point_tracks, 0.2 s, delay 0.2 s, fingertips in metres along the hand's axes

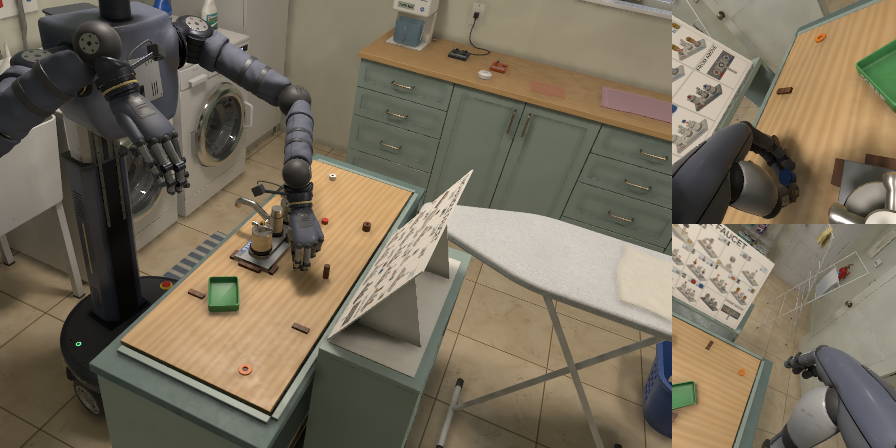R -312 -95 951, -12 80 58, 83 41 -39, 96, tips 15 -12 123, 21 106 124, 4 106 125, -13 107 122, -28 104 102. L -98 95 1355, -13 80 58, -35 -59 73, 14, tips 15 -33 124, 23 -61 125, 6 -61 125, -10 -42 58, -22 -41 53. Base. Camera 1774, 12 -80 -58
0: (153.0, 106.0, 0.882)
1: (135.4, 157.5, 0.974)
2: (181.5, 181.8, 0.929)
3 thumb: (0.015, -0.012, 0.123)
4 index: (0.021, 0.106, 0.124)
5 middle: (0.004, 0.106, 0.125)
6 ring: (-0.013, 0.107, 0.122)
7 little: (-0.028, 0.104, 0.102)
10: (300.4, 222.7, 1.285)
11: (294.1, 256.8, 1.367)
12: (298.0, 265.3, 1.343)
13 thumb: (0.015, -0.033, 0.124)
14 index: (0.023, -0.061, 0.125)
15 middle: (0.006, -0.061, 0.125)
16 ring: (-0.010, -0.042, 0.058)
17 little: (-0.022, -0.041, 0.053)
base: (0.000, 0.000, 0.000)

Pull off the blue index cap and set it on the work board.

0: (152.9, 105.8, 0.882)
1: (135.3, 157.3, 0.974)
2: (181.5, 181.5, 0.929)
10: (299.7, 229.6, 1.297)
11: (293.7, 263.3, 1.378)
12: (297.5, 271.5, 1.355)
17 little: (-0.021, -0.041, 0.053)
